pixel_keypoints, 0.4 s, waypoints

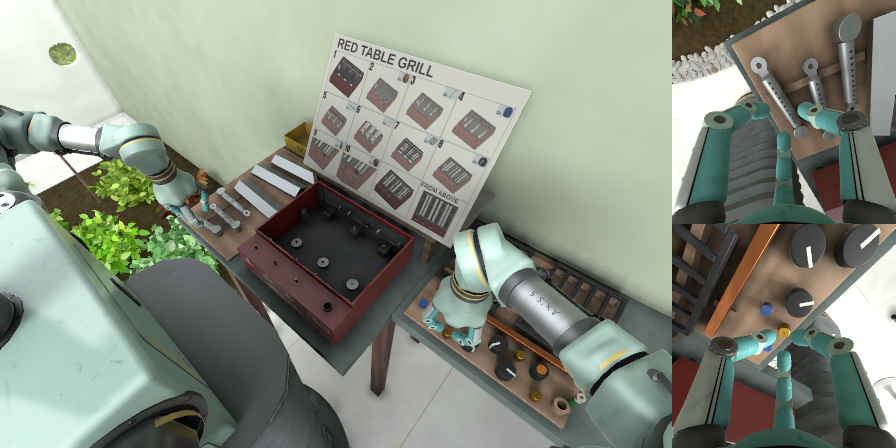R 219 194 641, 6 64 77, -53 67 -51, 22, tips 0 -20 146, 16 9 146, -16 9 146. L -359 -24 864, 13 56 82, 57 -72 40, 38, tips 0 27 147, 23 -13 146, -23 -13 146. Base. Camera 676, -7 -64 -77

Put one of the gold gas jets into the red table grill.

R623618541613644537605675533t500500500i500500500m500500500 L336439500370471502352498498t500500499i500500500m500500500 B500500500
